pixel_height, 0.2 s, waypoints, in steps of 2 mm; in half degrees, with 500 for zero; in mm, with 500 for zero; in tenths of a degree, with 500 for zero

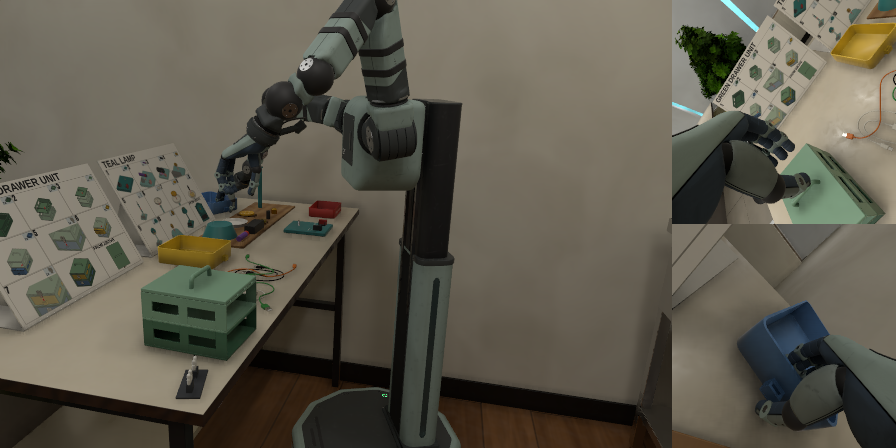R -398 506 1941, -10 99 5, -87 -11 48, 34, tips 12 16 104, 18 63 105, 3 62 105, -10 63 102. L -180 230 1042, 1 100 0, 95 -1 -32, 26, tips 12 -20 104, 18 -59 105, 4 -59 105, -11 -59 102. Base. Camera 1323, 1 27 96, 100 -4 0

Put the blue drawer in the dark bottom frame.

R225207408500499500500t500500500i500500500m500500500r500500500 L241188546t500500500i500500500m500499500r500499500 B500500500
